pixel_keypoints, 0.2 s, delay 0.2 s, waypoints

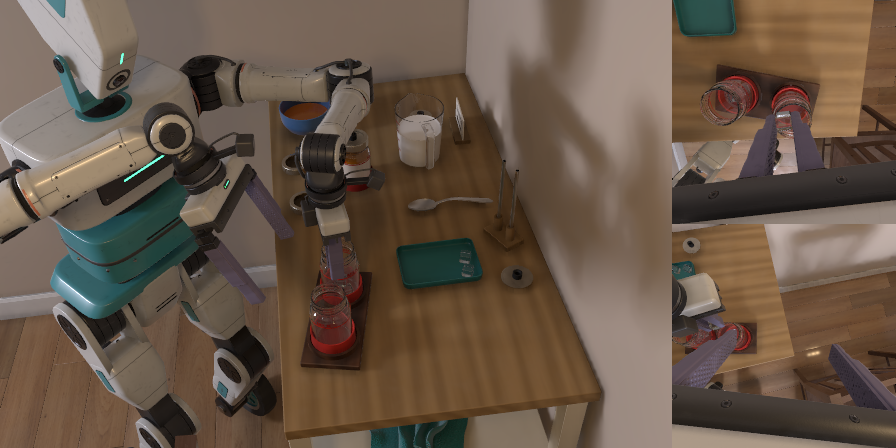R -100 58 1122, 48 72 51, -26 67 -70, 128. L -1 78 1346, 8 74 67, 20 65 -73, 21. Base. Camera 1163, -8 -73 -67

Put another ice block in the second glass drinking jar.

R390469500448506500417609500 L482492487490573493487561482 B499500500
